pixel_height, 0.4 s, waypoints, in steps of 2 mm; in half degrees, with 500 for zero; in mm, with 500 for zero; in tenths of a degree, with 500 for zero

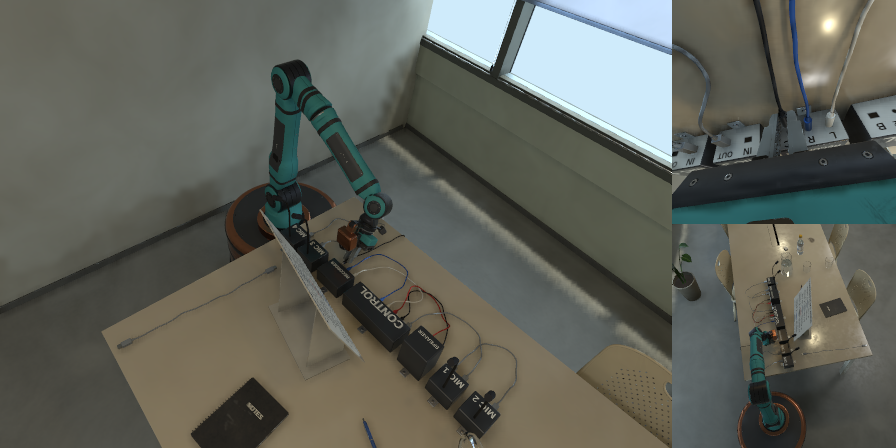R 121 1139 969, -38 87 -33, 65 0 -76, 11. Base. Camera 1929, 5 71 71, 100 -7 0

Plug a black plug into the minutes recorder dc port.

R346258395500500500489
